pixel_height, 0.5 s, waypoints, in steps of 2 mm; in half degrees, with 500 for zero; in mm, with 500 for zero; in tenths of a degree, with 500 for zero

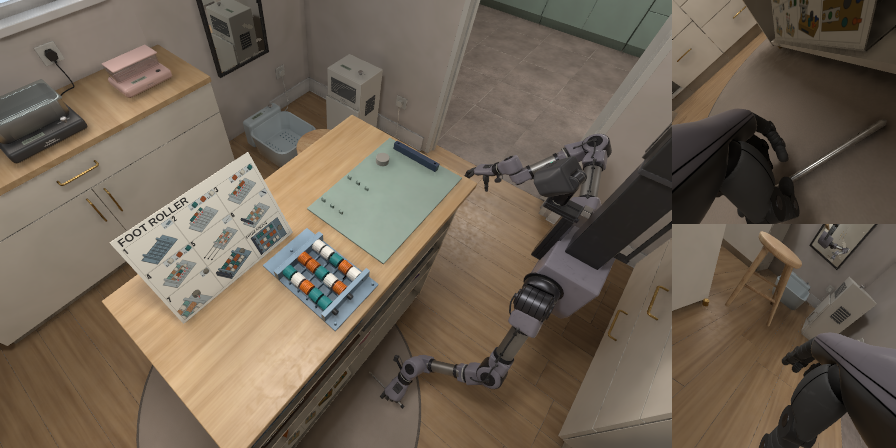R 716 1384 1241, 0 100 0, -76 0 65, 96, tips 15 -12 123, 26 105 124, 5 106 125, -16 106 122, -40 102 103. L 247 1806 339, 0 100 0, 71 0 71, 9, tips 16 -30 109, 22 -63 110, 5 -44 75, -11 -40 66, -27 -38 60. Base. Camera 1837, 0 81 58, 100 0 0

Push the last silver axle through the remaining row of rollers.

R475183227t500500500 L388392008500484500501t500500500i500500500m500500499r500500500l500500500 B500500500
